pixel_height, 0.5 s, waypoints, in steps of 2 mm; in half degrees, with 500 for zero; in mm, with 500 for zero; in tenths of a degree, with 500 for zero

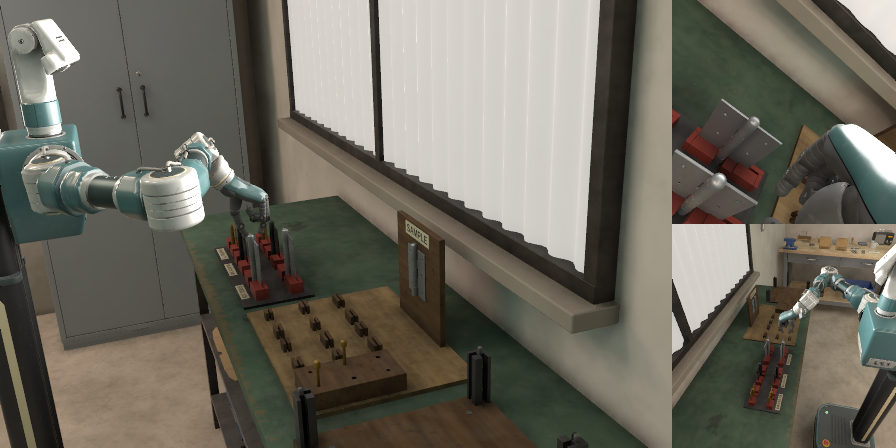R -220 535 1541, 1 100 0, 95 -1 32, 10, tips 15 29 124, 15 64 126, 7 43 74, -10 40 66, -21 39 59. Base. Camera 1490, -2 33 95, 100 6 0

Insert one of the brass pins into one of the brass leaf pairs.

R273267469500500500499t500500500i500499500m500500500r500500500l500500500 B500500500
